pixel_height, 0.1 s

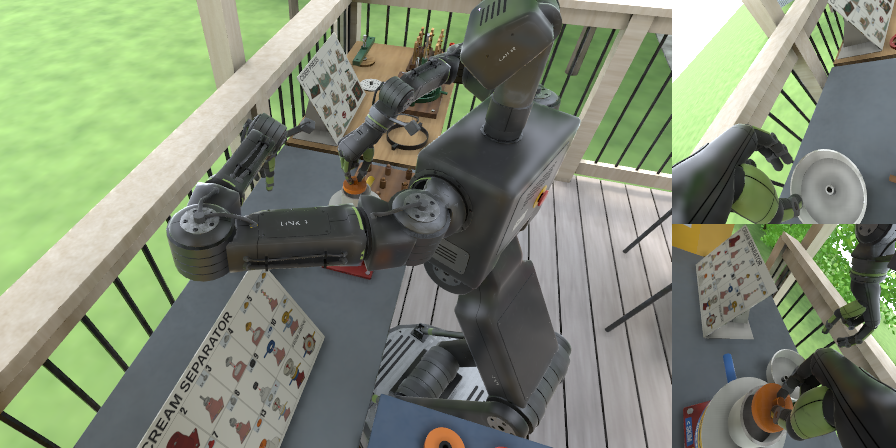R 43 672 806, -2 100 -4, -89 -4 -45, 1, tips 15 36 124, 16 59 125, 7 45 63, -10 43 56, -22 42 51. L -180 655 781, 1 100 0, 54 0 -84, 36, tips 15 -21 124, 24 -73 125, 6 -72 126, -10 -40 66, -21 -39 60. Base. Camera 964, -1 72 69, 100 1 0

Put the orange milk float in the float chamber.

R356181278497500502499t502514495i502487495m500500501r500500500l501499500 L263179310500500500499t500500500i500500500m500500499r500500500l500500500 B500500500
